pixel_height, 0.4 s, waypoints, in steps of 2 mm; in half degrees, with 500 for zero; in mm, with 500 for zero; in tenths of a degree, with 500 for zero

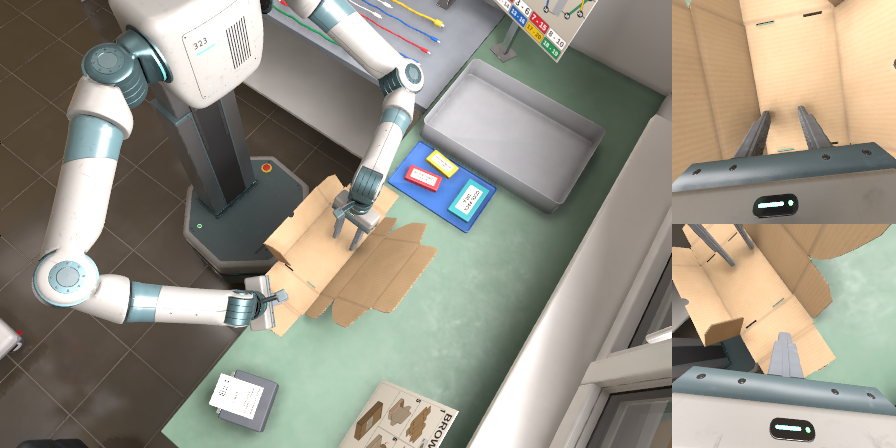R -99 1250 337, 32 88 34, 16 30 -94, 0. L 75 1286 524, -17 96 -21, -77 0 64, 52. Base. Camera 2123, 3 91 41, 100 -4 0

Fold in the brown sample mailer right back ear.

R307331426513499488500 L343240414499500501501 B500499500
